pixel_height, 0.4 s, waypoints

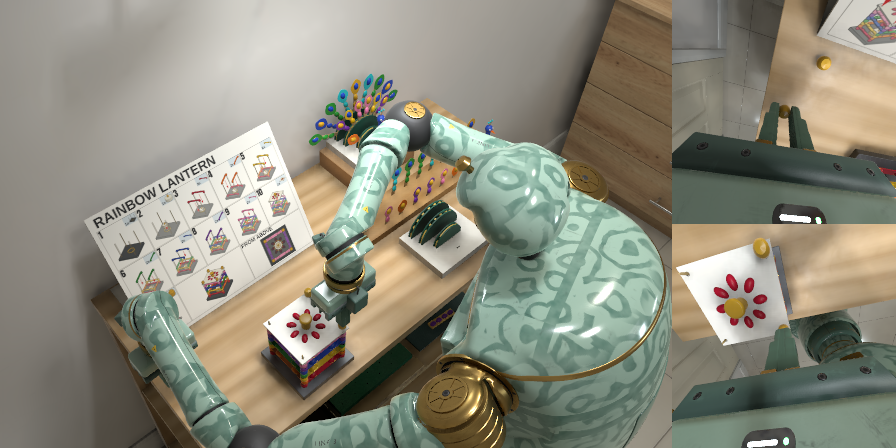R 14 1014 649, 0 100 0, 74 0 67, 0. L -307 1128 592, -1 100 0, 72 0 69, 15. Base. Camera 1166, 0 76 65, 100 0 0

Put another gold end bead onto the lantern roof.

R352293178500500500540 L204347105500499500485 B500500499
